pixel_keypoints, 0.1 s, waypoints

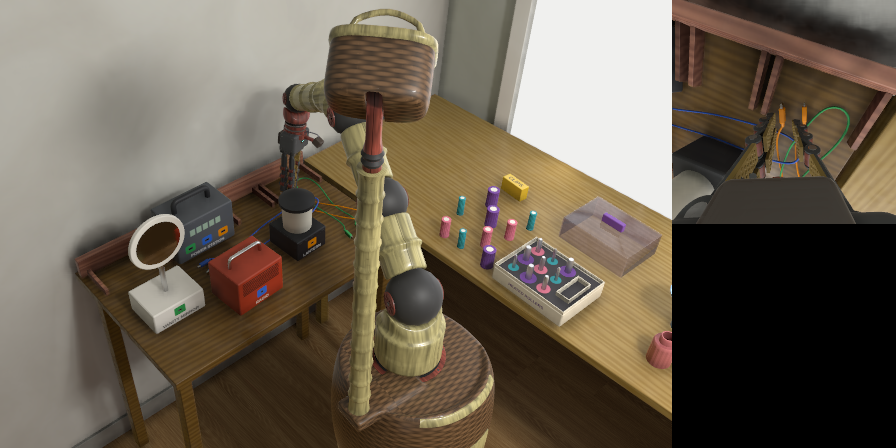R -137 -121 2269, -10 85 52, 44 -43 79, 26. Base. Camera 2221, 2 -76 -65

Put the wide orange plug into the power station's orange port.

R457388501451444503458438499 B500500500
